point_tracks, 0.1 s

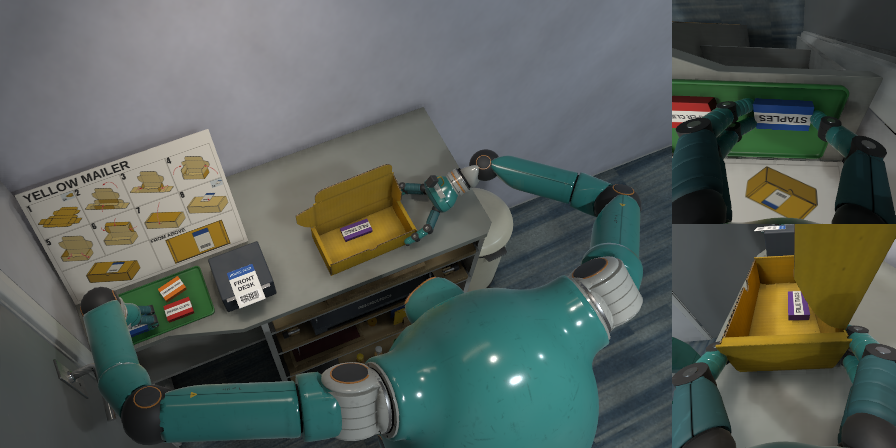R 149 -12 1649, -83 53 21, -40 -80 44, 104, tips 0 -61 146, 12 60 147, -12 60 147. L -455 231 1553, -2 32 95, -93 33 -14, 60, tips 0 38 145, 12 -40 146, -12 -39 147. Base. Camera 2332, -4 -47 -88
0: (441.6, 190.8, 1.624)
1: (409.8, 239.3, 1.622)
2: (386.7, 197.3, 1.676)
3: (0.000, -0.061, 0.146)
4: (0.012, 0.060, 0.147)
5: (-0.012, 0.060, 0.147)
10: (116.0, 316.2, 1.440)
11: (113.3, 333.0, 1.548)
12: (148.1, 320.3, 1.559)
13: (0.000, 0.038, 0.145)
14: (0.012, -0.040, 0.146)
15: (-0.012, -0.039, 0.147)
base: (0.000, 0.000, 0.000)

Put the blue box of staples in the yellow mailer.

0: (441.4, 190.8, 1.625)
1: (408.2, 236.6, 1.626)
2: (387.9, 199.7, 1.673)
3: (0.000, -0.033, 0.147)
4: (0.012, 0.036, 0.148)
5: (-0.012, 0.037, 0.148)
10: (112.6, 312.6, 1.414)
11: (112.8, 328.7, 1.523)
12: (141.8, 318.3, 1.532)
13: (0.000, 0.030, 0.144)
14: (0.012, -0.034, 0.146)
15: (-0.012, -0.027, 0.145)
